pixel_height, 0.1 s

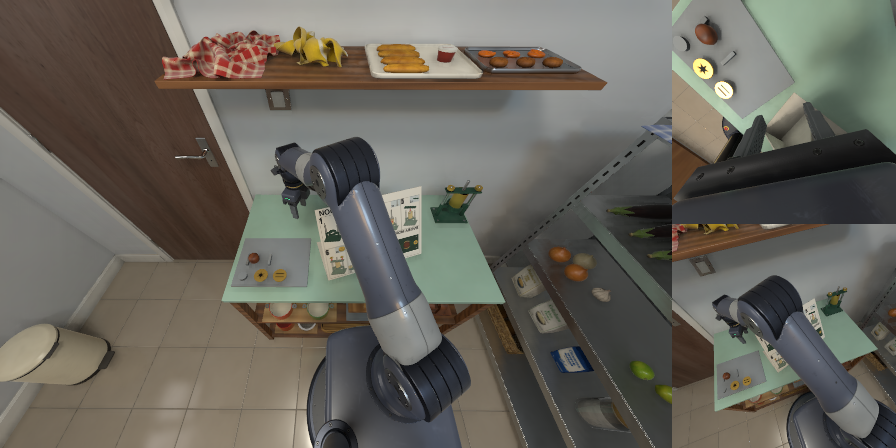R -134 614 554, 0 100 0, 32 0 95, 56. Base. Head 0 52. Camera 848, 0 79 62, 100 0 0

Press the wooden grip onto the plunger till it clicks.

R288217204501492501500
